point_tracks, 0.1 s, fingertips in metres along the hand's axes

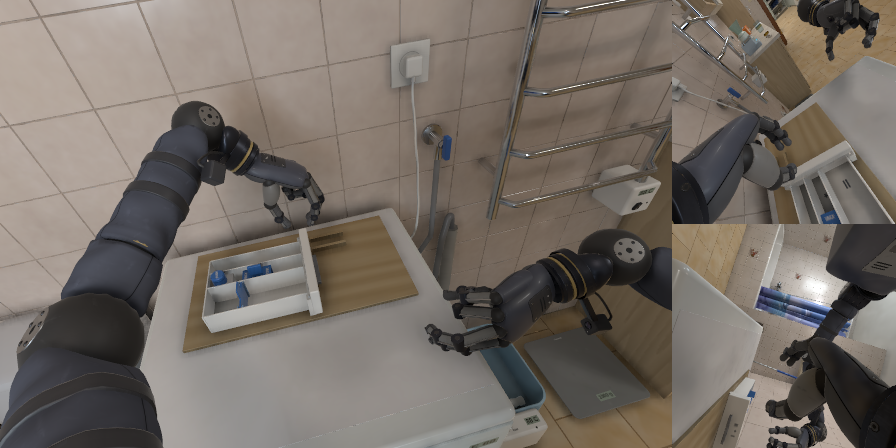R 155 128 478, -79 10 60, -48 51 -71, 64, tips 15 7 124, 24 87 125, 7 86 125, -10 40 66, -22 39 59. L -69 -9 611, 14 76 63, -97 24 -8, 27, tips 15 -26 124, 24 -68 125, 7 -69 125, -10 -40 66, -21 -39 59. Base. Camera 548, -12 -76 -63
0: (542.2, 318.9, 0.405)
1: (450.9, 293.5, 0.508)
2: (436.1, 335.0, 0.448)
3 thumb: (0.015, 0.007, 0.124)
4 index: (0.024, 0.087, 0.125)
5 middle: (0.007, 0.086, 0.125)
6 ring: (-0.010, 0.040, 0.066)
7 little: (-0.022, 0.039, 0.059)
10: (281.1, 160.2, 0.535)
11: (284.1, 221.4, 0.609)
12: (309.6, 215.2, 0.613)
13 thumb: (0.015, -0.026, 0.124)
14 index: (0.024, -0.068, 0.125)
15 middle: (0.007, -0.069, 0.125)
16 ring: (-0.010, -0.040, 0.066)
17 little: (-0.021, -0.039, 0.059)
base: (0.000, 0.000, 0.000)

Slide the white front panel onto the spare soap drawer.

done
